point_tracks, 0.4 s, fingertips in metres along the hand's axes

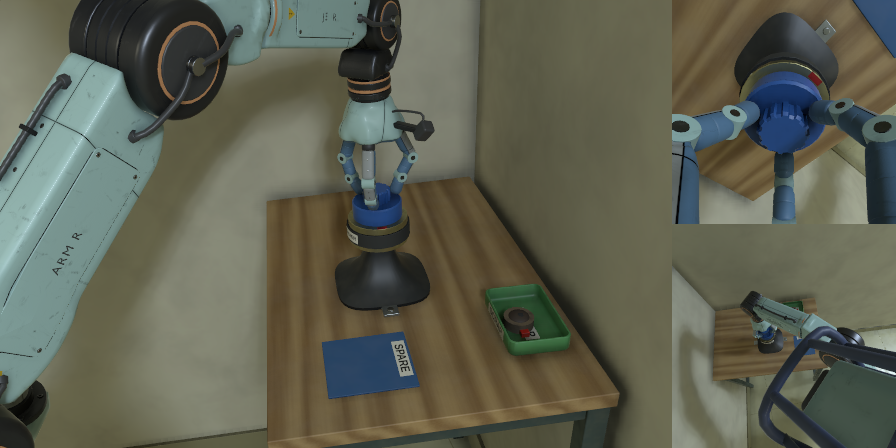R 60 -51 915, 9 85 52, -94 24 -23, 46, tips 0 -31 146, 27 16 147, -27 16 147. Base. Camera 584, -8 -86 -50
0: (370.1, 114.2, 0.853)
1: (395.2, 184.1, 0.923)
2: (354.5, 194.2, 0.907)
3 thumb: (0.000, -0.031, 0.146)
4 index: (0.027, 0.016, 0.147)
5 middle: (-0.027, 0.016, 0.147)
base: (0.000, 0.000, 0.000)

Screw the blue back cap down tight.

0: (370.2, 114.0, 0.853)
1: (388.0, 185.8, 0.920)
2: (362.0, 192.2, 0.910)
3 thumb: (0.000, -0.024, 0.147)
4 index: (0.020, 0.012, 0.147)
5 middle: (-0.020, 0.012, 0.147)
